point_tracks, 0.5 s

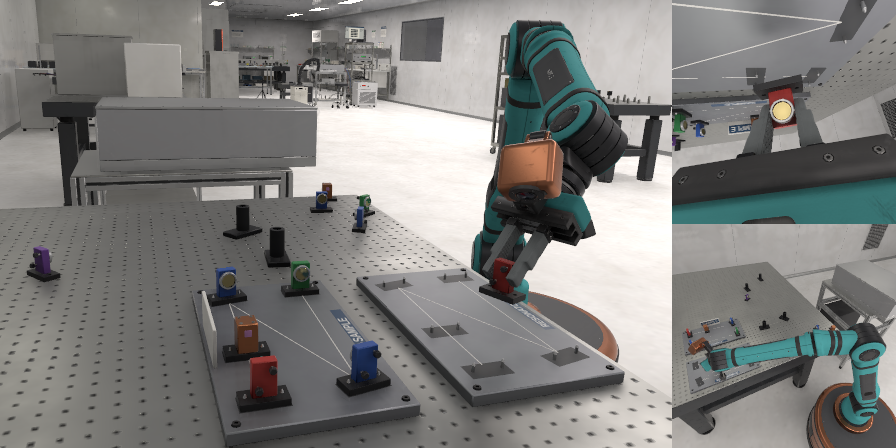R 213 60 769, -57 79 -25, 64 23 -73, 25. Base. Camera 354, 3 -96 -26
0: (547.9, 197.4, 0.799)
1: (488.0, 265.6, 0.786)
2: (518.2, 275.8, 0.752)
base: (0.000, 0.000, 0.000)

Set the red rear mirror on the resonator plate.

0: (519.1, 196.4, 0.780)
1: (491.3, 276.7, 0.732)
2: (508.5, 279.7, 0.724)
